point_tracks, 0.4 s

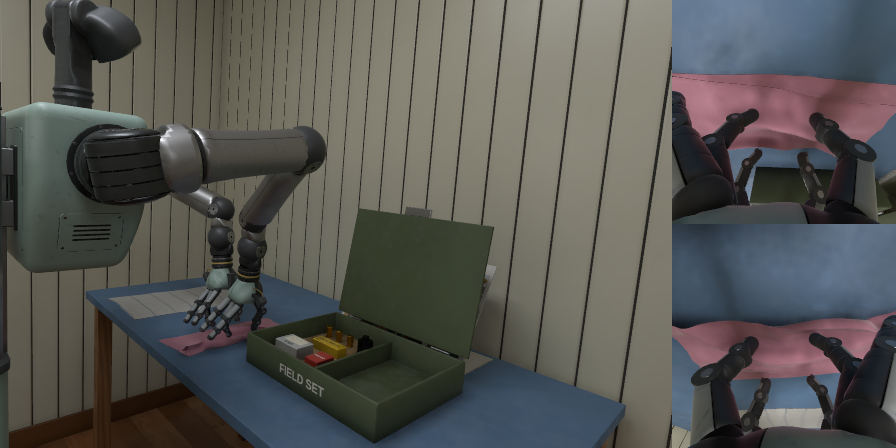R -257 285 1177, -17 96 22, -73 3 -68, 59, tips 0 -39 145, 23 103 129, 0 37 147, -23 103 129. L -320 271 1243, 4 100 0, 72 -3 69, 59, tips 0 39 145, 23 -102 129, 0 -37 147, -23 -103 129. Base. Camera 1266, 7 -99 -11
0: (246.1, 286.6, 1.150)
1: (253.3, 324.7, 1.204)
2: (227.8, 330.4, 1.150)
3: (0.000, -0.039, 0.145)
4: (0.023, 0.103, 0.129)
5: (0.000, 0.037, 0.147)
6: (-0.023, 0.103, 0.129)
10: (222.0, 275.6, 1.243)
11: (235.7, 314.8, 1.270)
12: (211.1, 319.8, 1.215)
13: (0.000, 0.039, 0.145)
14: (0.023, -0.102, 0.129)
15: (0.000, -0.037, 0.147)
16: (-0.023, -0.103, 0.129)
base: (0.000, 0.000, 0.000)

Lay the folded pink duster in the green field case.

0: (245.3, 295.4, 1.152)
1: (252.4, 332.9, 1.206)
2: (227.0, 338.9, 1.153)
4: (0.023, 0.102, 0.129)
5: (0.000, 0.038, 0.147)
6: (-0.023, 0.102, 0.129)
10: (221.2, 283.6, 1.244)
11: (235.1, 322.7, 1.271)
12: (210.6, 328.0, 1.217)
13: (0.000, 0.040, 0.145)
